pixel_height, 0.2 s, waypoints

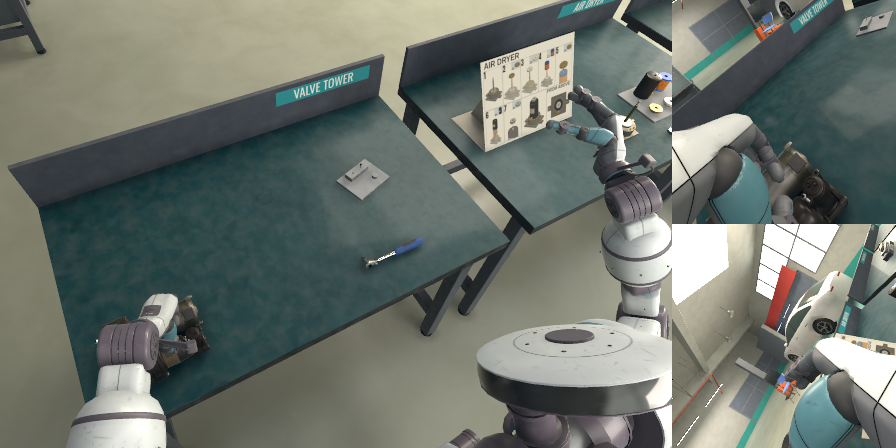R 570 688 842, -78 -10 62, 63 -4 78, 119, tips 21 -14 152, 30 130 154, 6 130 155. L -315 1012 413, 0 100 0, 16 0 -99, 8, tips 24 -38 133, 26 -79 136, 9 -54 93. Base. Camera 1134, 4 81 58, 100 -5 0

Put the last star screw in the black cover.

R566108447 L183321123500500500499t500501500i500500500m500500500 B500500500
